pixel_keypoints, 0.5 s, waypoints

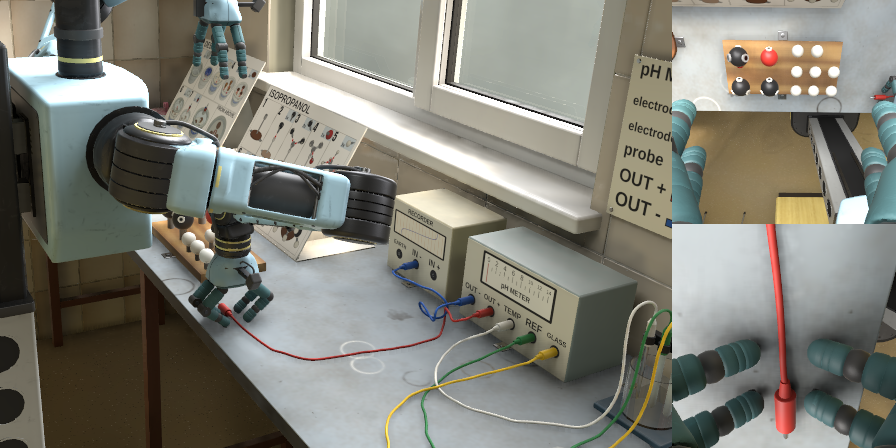R -179 171 1403, -6 93 35, -84 14 -52, 25, tips 19 -20 109, 19 21 109, -19 20 109, -19 -21 109. L -222 -301 1552, -6 93 36, 52 33 -79, 112, tips 19 66 131, 19 -66 131, -19 -66 131, -19 66 131. Base. Camera 663, 5 -93 -36

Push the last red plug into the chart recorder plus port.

R396554500404646499387652502t500505500i500495500m500495500r500504500 L383166500398272500370253500 B500500500
